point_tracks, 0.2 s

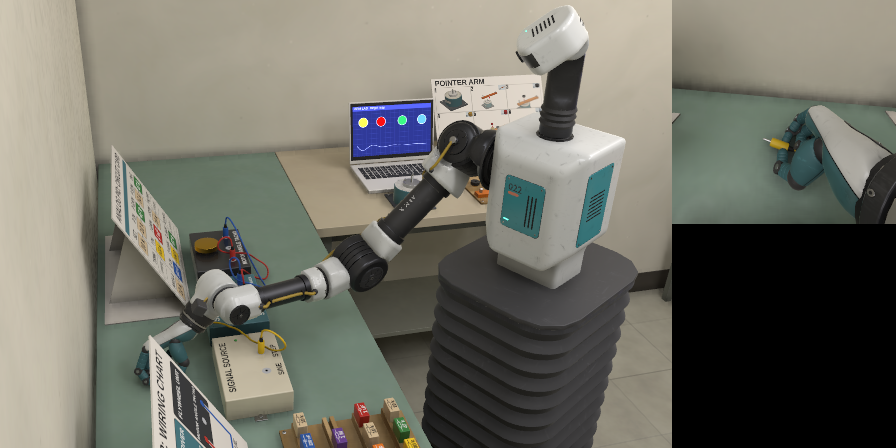R -349 326 1464, -3 100 -4, -100 -3 -1, 2, tips 18 34 106, 19 57 108, 7 44 66, -10 40 58, -21 40 53. Base. Camera 977, 4 -89 -46
0: (161.7, 326.4, 1.469)
1: (164.7, 387.2, 1.464)
2: (153.6, 386.9, 1.464)
3: (0.018, 0.034, 0.106)
4: (0.019, 0.057, 0.108)
5: (0.007, 0.044, 0.066)
6: (-0.010, 0.040, 0.058)
7: (-0.021, 0.040, 0.053)
base: (0.000, 0.000, 0.000)

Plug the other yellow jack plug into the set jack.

0: (162.0, 309.5, 1.450)
1: (164.2, 370.7, 1.451)
2: (153.9, 370.3, 1.450)
3: (0.018, 0.037, 0.104)
4: (0.020, 0.053, 0.105)
5: (0.007, 0.044, 0.065)
6: (-0.010, 0.041, 0.057)
7: (-0.021, 0.040, 0.052)
